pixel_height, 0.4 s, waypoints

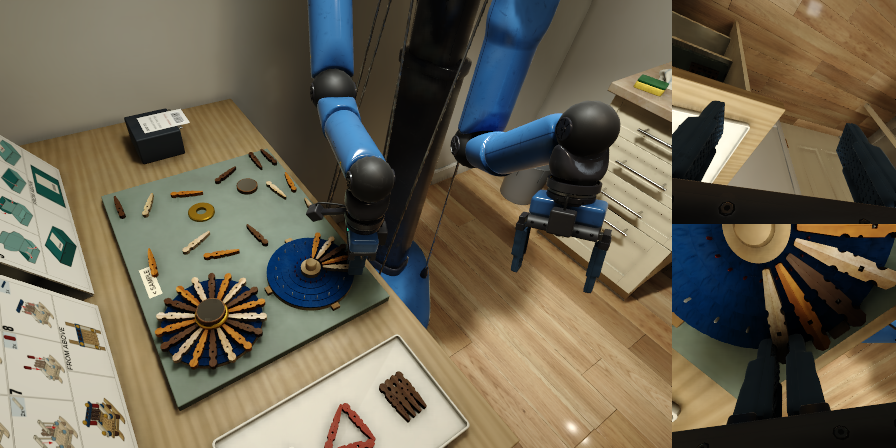R 89 647 517, 0 100 0, -5 0 100, 11. L 381 492 399, 5 91 -40, 78 -29 -55, 94. Base. Camera 693, 6 72 70, 100 -8 0

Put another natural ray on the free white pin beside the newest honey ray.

R354265043500500500515 L551271201 B500500500
